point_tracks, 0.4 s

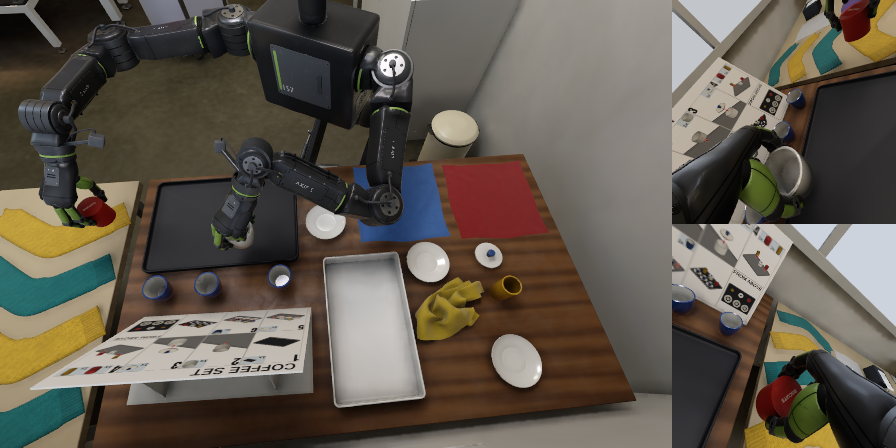R -590 -33 744, 0 45 89, -17 88 -45, 50, tips 15 12 125, 23 76 125, 6 78 125, -10 43 56, -22 42 51. L -237 18 744, 1 44 90, 66 -68 33, 61, tips 16 -8 124, 24 -83 125, 6 -84 125, -10 -42 56, -22 -41 51. Base. Camera 802, 1 -44 -90
0: (53.2, 181.2, 0.637)
1: (100.8, 197.4, 0.759)
2: (85.9, 222.0, 0.728)
3: (0.015, 0.012, 0.125)
4: (0.023, 0.076, 0.125)
5: (0.006, 0.078, 0.125)
6: (-0.010, 0.043, 0.056)
7: (-0.022, 0.042, 0.051)
10: (221.0, 206.2, 0.636)
11: (250.3, 219.2, 0.757)
12: (225.1, 241.8, 0.731)
13: (0.016, -0.008, 0.124)
14: (0.024, -0.083, 0.125)
15: (0.006, -0.084, 0.125)
16: (-0.010, -0.042, 0.056)
17: (-0.022, -0.041, 0.051)
base: (0.000, 0.000, 0.000)

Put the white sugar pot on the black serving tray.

0: (53.1, 181.1, 0.636)
1: (99.1, 199.9, 0.756)
2: (87.5, 219.1, 0.731)
3: (0.016, 0.034, 0.122)
4: (0.023, 0.066, 0.124)
5: (0.006, 0.067, 0.123)
6: (-0.010, 0.043, 0.055)
7: (-0.021, 0.041, 0.052)
10: (194.4, 201.9, 0.658)
11: (225.3, 218.2, 0.776)
12: (202.6, 234.0, 0.756)
13: (0.016, -0.029, 0.122)
14: (0.023, -0.072, 0.124)
15: (0.006, -0.074, 0.123)
16: (-0.010, -0.043, 0.056)
17: (-0.021, -0.041, 0.052)
